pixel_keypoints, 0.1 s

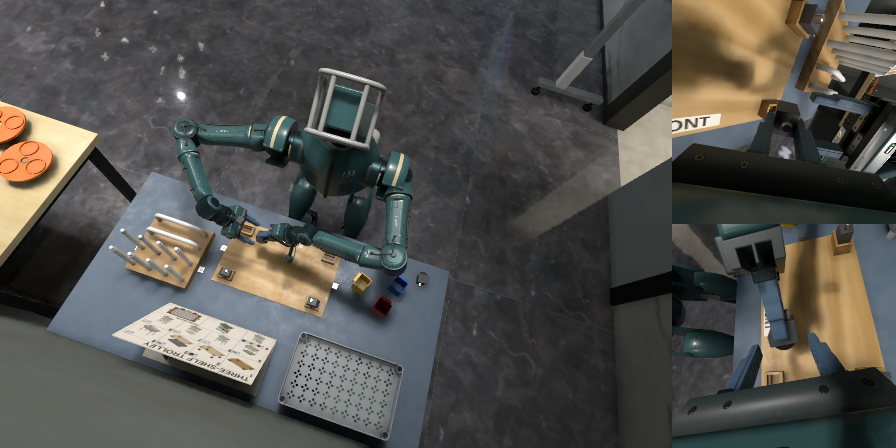R -305 34 1258, 53 42 74, -18 90 -39, 64. L -268 47 1278, -83 5 56, -53 -41 -74, 27. Base. Camera 1949, 10 -41 -91

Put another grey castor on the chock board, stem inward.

R391490489418497491413528487 L457519508432518518435522502
